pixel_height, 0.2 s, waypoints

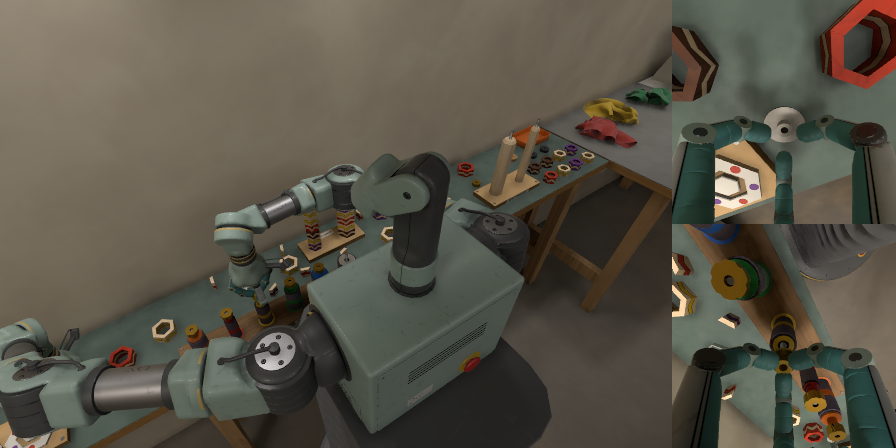R -255 792 573, 0 100 0, -49 0 -87, 12, tips 0 -14 132, 12 7 132, -13 7 132. L -687 899 389, 0 100 -1, 86 0 51, 29, tips 0 23 132, 19 -12 133, -20 -11 133. Base. Camera 924, -5 69 72, 100 7 0

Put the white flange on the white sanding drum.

R258297122500500500488t500506496i493496495m508496495 L086393004500500500500t500500500i500500500m500500500 B500500500
